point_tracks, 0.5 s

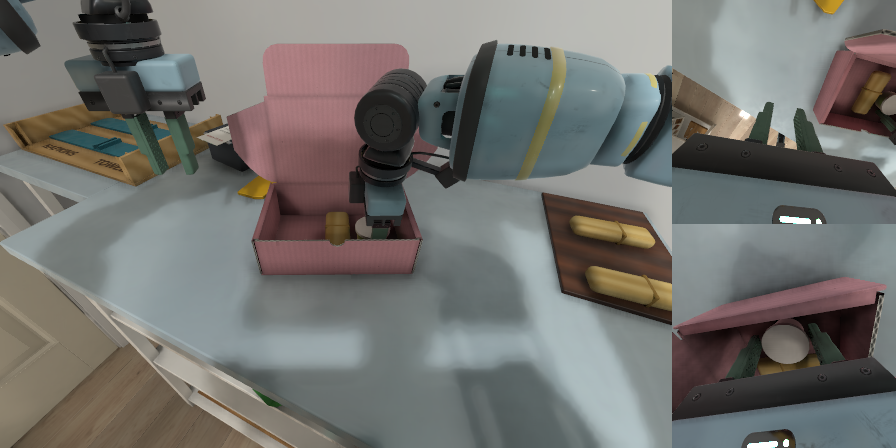R 63 11 468, 0 67 74, 1 74 -67, 65. L -212 -80 364, 0 77 64, 100 0 1, 30. Base. Head 0 40. Camera 333, 0 -77 -64
0: (381.6, 172.2, 0.379)
1: (370.1, 211.3, 0.497)
2: (375.2, 250.0, 0.440)
10: (130.7, 56.9, 0.288)
11: (192.5, 162.3, 0.364)
12: (154.3, 162.3, 0.364)
base: (0.000, 0.000, 0.000)
head: (-0.001, 0.692)

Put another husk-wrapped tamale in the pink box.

0: (423.9, 96.9, 0.317)
1: (401.8, 163.5, 0.433)
2: (410.1, 199.0, 0.377)
10: (130.7, 57.1, 0.288)
11: (192.5, 162.3, 0.365)
12: (154.3, 162.4, 0.364)
